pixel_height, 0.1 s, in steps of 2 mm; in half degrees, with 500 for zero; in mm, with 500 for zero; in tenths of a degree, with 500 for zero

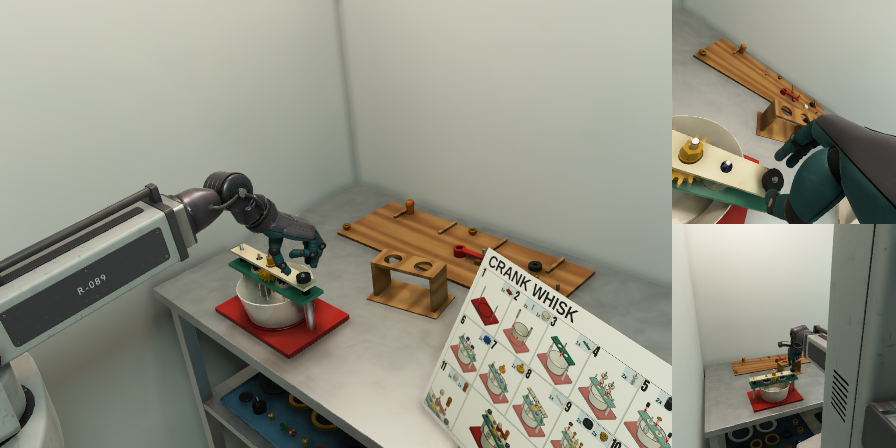R -150 670 1113, 0 100 0, 88 0 47, 35, tips 14 23 122, 24 72 123, 5 74 123, -9 31 76, -18 32 67. Base. Camera 1701, -5 47 88, 99 11 0

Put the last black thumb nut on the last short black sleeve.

R297259520500500500499t501500500i500500500m501499500r500501501l500501502 B500500500
